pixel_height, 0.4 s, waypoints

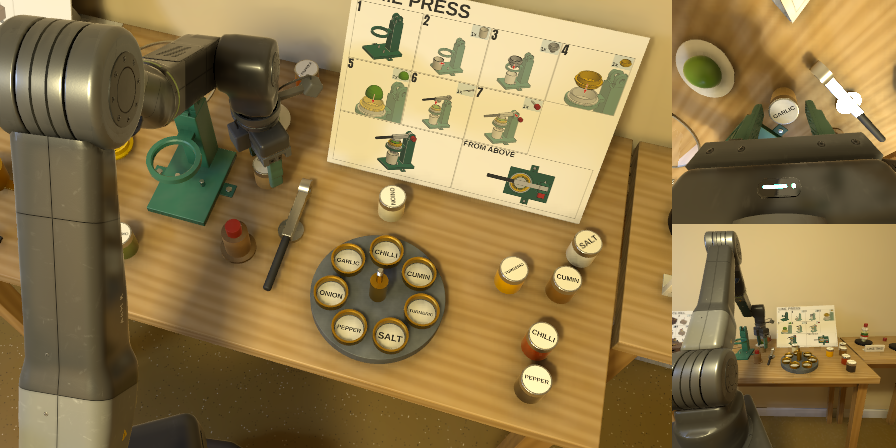R -115 912 635, 0 100 -1, 50 -1 -87, 60. Base. Camera 957, 0 87 50, 100 0 0

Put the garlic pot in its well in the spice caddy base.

R266166036500500500469 B500500500
